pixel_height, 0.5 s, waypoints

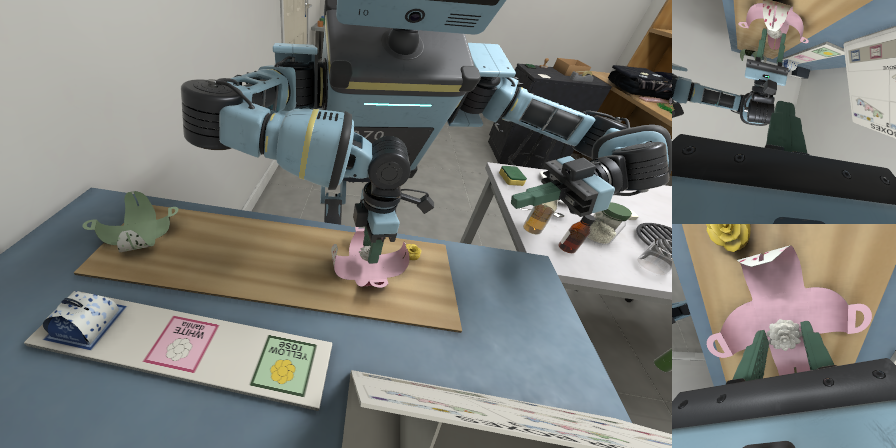R 106 471 481, 0 100 0, 14 0 -99, 40. L 356 318 469, -94 33 -11, 12 -1 -99, 0. Base. Camera 534, 4 64 76, 100 -7 0

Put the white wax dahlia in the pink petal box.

R368259029500500500495 L519199217500500500501 B500500500
